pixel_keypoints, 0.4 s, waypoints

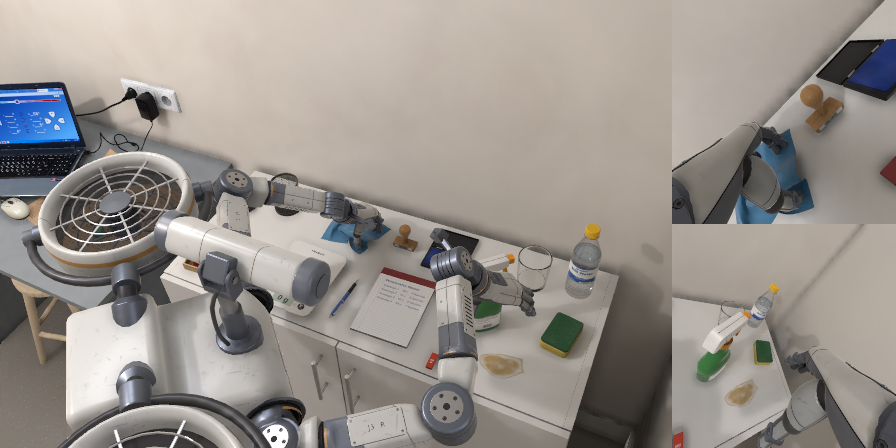R 318 173 1307, 10 71 70, 95 -27 14, 96, tips 15 -12 123, 21 106 124, 4 106 125, -13 107 122, -28 104 102. L 87 36 1790, 9 70 71, -63 59 -50, 63, tips 15 -9 125, 24 -88 126, 6 -85 125, -10 -40 65, -22 -39 59. Camera 1303, -10 -71 -70

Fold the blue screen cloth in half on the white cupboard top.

R661569501 L530472501522535498543502503t501511500i500492500m500489500r500500501l500499501
